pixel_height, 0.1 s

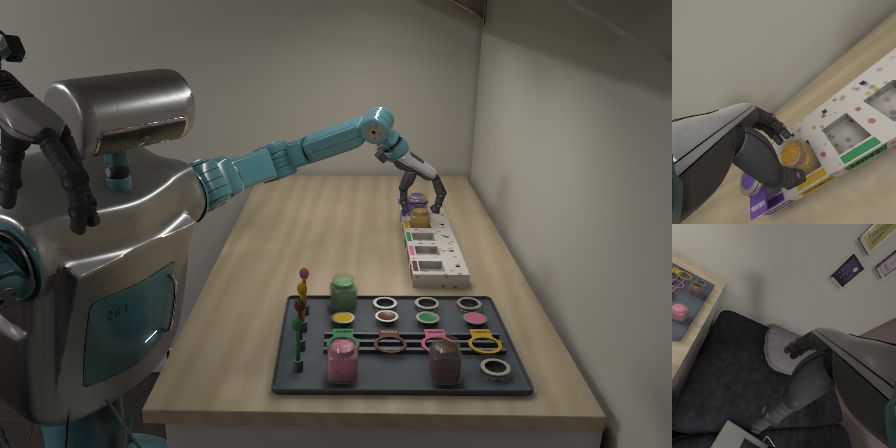R -292 206 591, 0 100 0, 88 0 -48, 96, tips 15 -12 123, 21 106 124, 4 106 125. L 199 491 1399, 0 100 0, -100 0 -6, 52, tips 15 -13 125, 24 -80 126, 6 -80 125. Base. Camera 566, 0 36 93, 100 0 0

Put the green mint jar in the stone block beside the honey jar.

L419202086500500500502t500501500i500500500m500499500
